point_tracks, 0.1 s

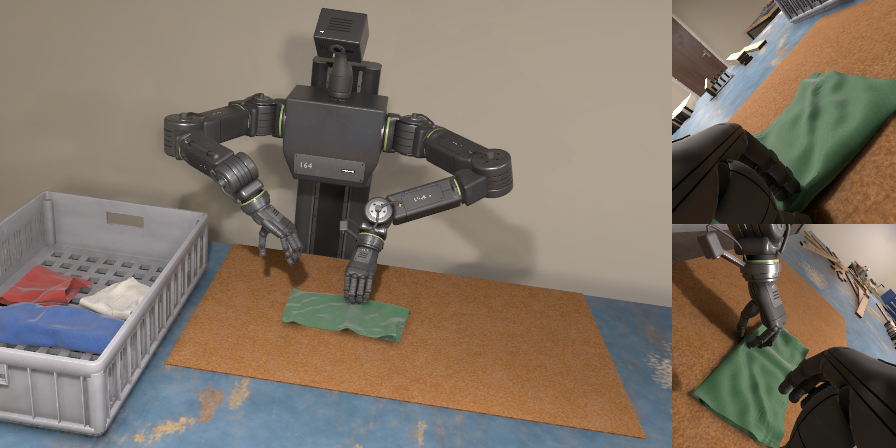R -125 66 1475, -10 90 41, 97 18 -15, 55, tips 13 6 105, 17 73 105, 3 73 105, -10 73 102, -23 75 92. L 33 167 1555, -13 94 32, 30 -27 91, 17, tips 12 -18 106, 17 -46 106, 3 -49 105, -11 -46 103, -24 -52 92. Base. Camera 807, 10 -90 -41
0: (281.0, 202.8, 1.425)
1: (260.7, 250.5, 1.480)
2: (293.9, 256.8, 1.469)
3: (0.013, 0.006, 0.105)
4: (0.017, 0.073, 0.105)
5: (0.003, 0.073, 0.105)
6: (-0.010, 0.073, 0.102)
7: (-0.023, 0.075, 0.092)
10: (357.2, 247.3, 1.516)
11: (352.0, 293.0, 1.572)
12: (347.3, 299.1, 1.538)
13: (0.012, -0.018, 0.106)
14: (0.017, -0.046, 0.106)
15: (0.003, -0.049, 0.105)
16: (-0.011, -0.046, 0.103)
17: (-0.024, -0.052, 0.092)
base: (0.000, 0.000, 0.000)

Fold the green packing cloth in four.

0: (281.0, 203.0, 1.425)
1: (260.6, 250.7, 1.480)
2: (293.9, 257.0, 1.469)
10: (357.8, 248.6, 1.517)
11: (351.1, 295.8, 1.565)
12: (348.4, 299.2, 1.545)
13: (0.012, -0.028, 0.104)
14: (0.017, -0.039, 0.105)
15: (0.003, -0.043, 0.105)
16: (-0.011, -0.040, 0.102)
17: (-0.023, -0.047, 0.092)
